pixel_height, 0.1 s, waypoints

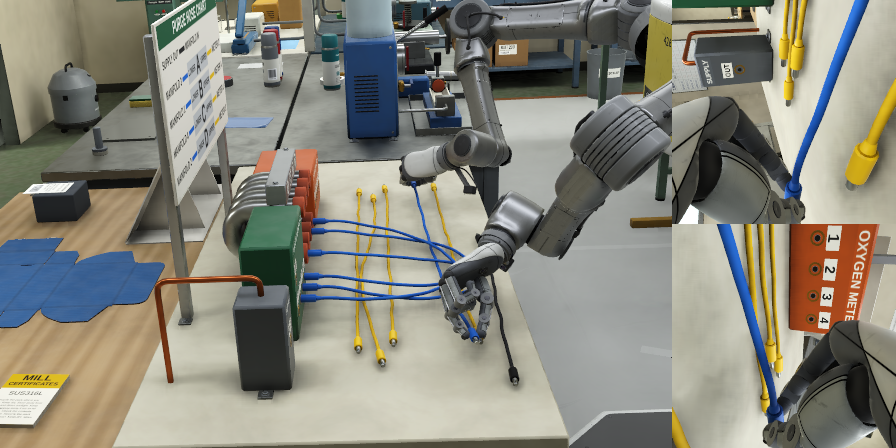R 154 675 1938, -7 58 82, -100 -4 -5, 2, tips 16 38 134, 17 62 135, 7 49 68, -11 47 60. L 184 674 1194, 5 57 -82, 100 4 9, 2, tips 16 -37 134, 18 -62 135, 7 -49 67, -12 -47 60. Base. Camera 724, -2 37 93, 100 5 0

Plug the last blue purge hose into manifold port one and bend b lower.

R438176059500500500498t501515495i503484495m500500500r500500500 L497323059500501501499t502482494i503518493m500500501r500500500 B501500500
